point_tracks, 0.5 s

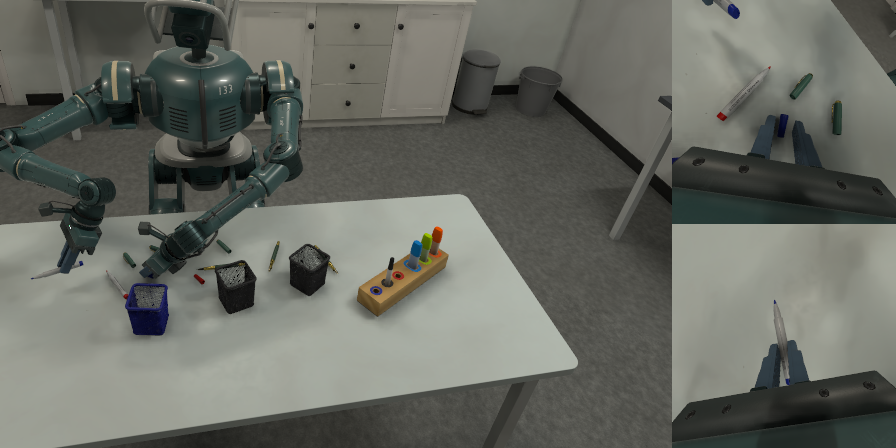R -640 98 1344, -49 82 29, -56 -55 62, 12. L -465 111 1422, -65 39 65, 40 -55 73, 25. Base. Camera 1045, 9 -78 -62
0: (82.1, 222.9, 1.310)
1: (65.3, 268.7, 1.335)
2: (61.7, 260.6, 1.354)
10: (171.0, 250.2, 1.344)
11: (154.2, 262.0, 1.439)
12: (142.6, 272.9, 1.406)
base: (0.000, 0.000, 0.000)

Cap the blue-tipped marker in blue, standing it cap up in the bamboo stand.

0: (82.2, 222.8, 1.310)
1: (65.2, 268.3, 1.335)
2: (62.0, 261.0, 1.353)
10: (170.7, 255.4, 1.357)
11: (154.1, 266.7, 1.451)
12: (142.6, 277.7, 1.418)
